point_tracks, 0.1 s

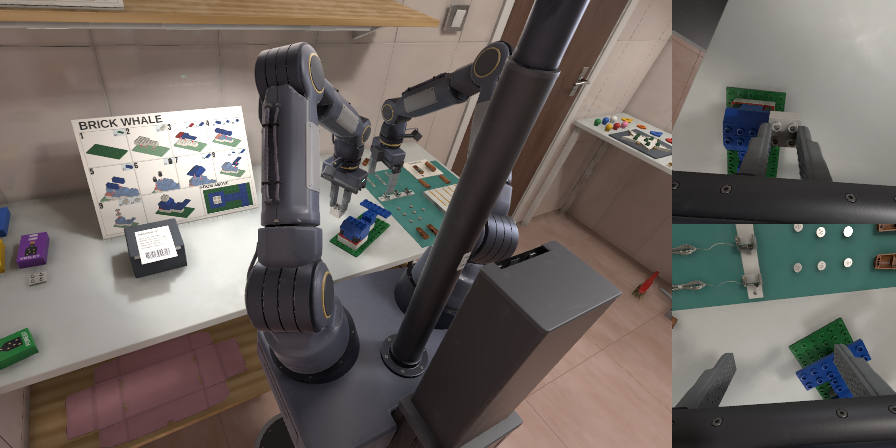R 138 -137 1193, -13 76 63, 46 61 -65, 97. L 7 -52 1046, -14 76 63, -81 -45 37, 25. Base. Camera 1551, 13 -76 -63
0: (388.4, 143.6, 1.117)
1: (370.0, 168.5, 1.231)
2: (390.2, 189.0, 1.155)
10: (344.6, 165.6, 0.971)
11: (331.1, 200.1, 1.055)
12: (344.5, 207.2, 1.038)
base: (0.000, 0.000, 0.000)

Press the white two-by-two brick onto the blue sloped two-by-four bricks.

0: (389.8, 138.2, 1.141)
1: (373.9, 162.9, 1.257)
2: (389.1, 183.3, 1.175)
10: (360.6, 166.6, 0.975)
11: (348.1, 201.9, 1.057)
12: (357.7, 207.0, 1.045)
